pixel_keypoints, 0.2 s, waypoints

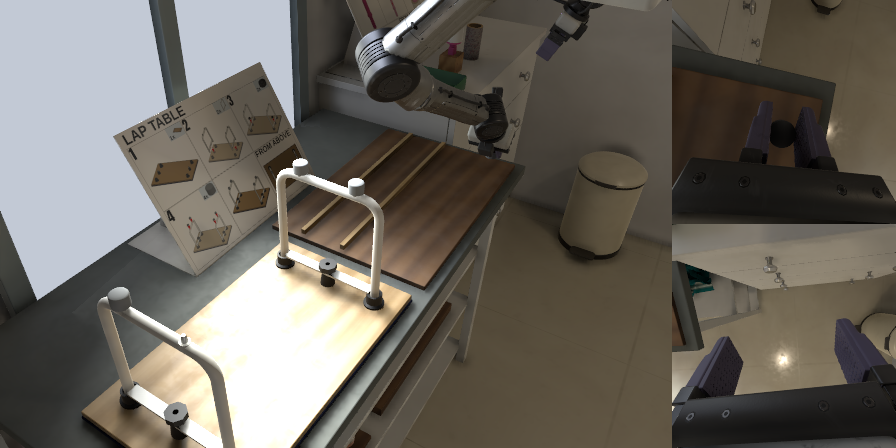R 565 -470 1546, -38 61 70, 46 -53 71, 94. L 383 -186 1417, 30 28 91, 87 30 -38, 25. Base. Camera 760, 1 -80 -60

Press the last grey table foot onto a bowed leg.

R740177500706245500714226500 L653354440654389451645388443 B500500500
